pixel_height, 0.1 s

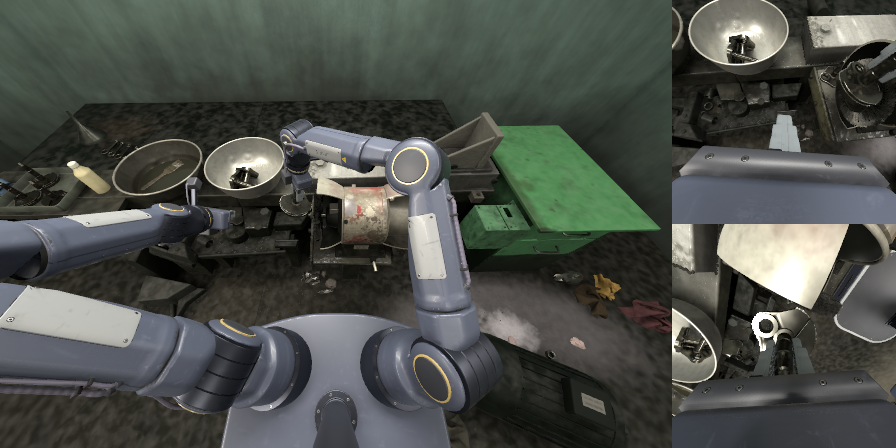R -128 562 497, -15 99 3, 47 10 -88, 24. L -323 553 408, 12 74 66, 98 -1 -18, 0. Base. Head 0 56. Camera 849, 0 83 56, 100 0 0

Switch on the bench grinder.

R297193290500500500476 L229213296 B500500500
